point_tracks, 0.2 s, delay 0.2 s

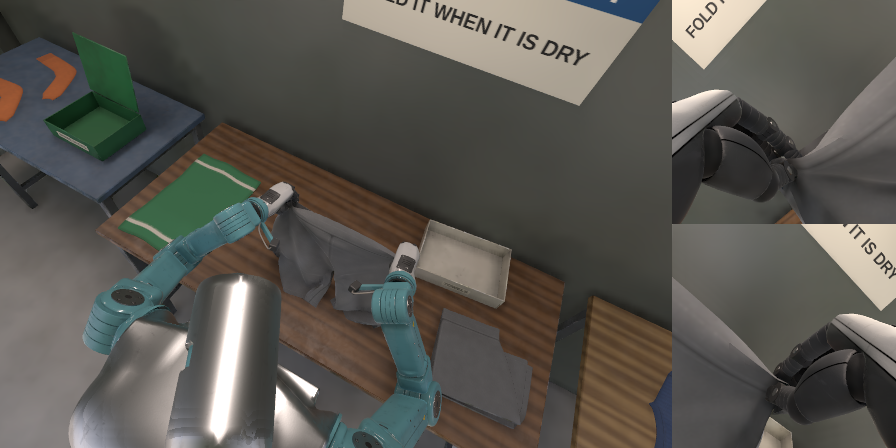R 163 92 905, 12 17 98, 43 -90 11, 0, tips 18 48 121, 21 56 126, 6 52 124. L -123 -49 970, 14 19 97, -49 87 -10, 0, tips 13 -49 120, 23 -57 125, 4 -56 124. Base. Camera 1166, 10 -57 -81
0: (403.9, 255.8, 0.788)
1: (398.9, 263.6, 0.904)
2: (402.2, 256.3, 0.907)
3: (0.018, 0.048, 0.121)
4: (0.021, 0.056, 0.126)
5: (0.006, 0.052, 0.124)
10: (275.0, 192.5, 0.854)
11: (286.8, 207.8, 0.969)
12: (290.6, 201.4, 0.971)
13: (0.013, -0.049, 0.120)
14: (0.023, -0.057, 0.125)
15: (0.004, -0.056, 0.124)
base: (0.000, 0.000, 0.000)

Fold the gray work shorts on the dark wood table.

0: (403.7, 256.2, 0.787)
1: (398.8, 263.9, 0.903)
2: (402.1, 256.5, 0.905)
3: (0.021, 0.076, 0.104)
4: (0.019, 0.030, 0.112)
5: (0.005, 0.043, 0.119)
10: (274.4, 192.6, 0.852)
11: (286.4, 207.9, 0.968)
12: (290.1, 201.4, 0.970)
13: (0.020, -0.075, 0.105)
14: (0.020, -0.033, 0.113)
15: (0.005, -0.046, 0.119)
base: (-0.093, 0.045, 0.000)
